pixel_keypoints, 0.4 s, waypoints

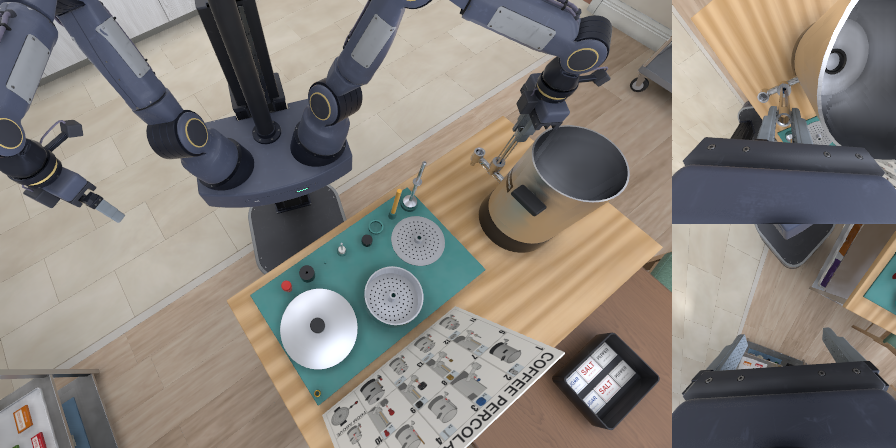R -494 -38 668, 3 41 91, 91 36 -20, 110. L 431 -214 761, 3 40 91, 6 91 -40, 20. Base. Camera 872, -3 -40 -91

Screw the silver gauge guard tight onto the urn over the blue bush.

R209423500 L712302501686376497679348505
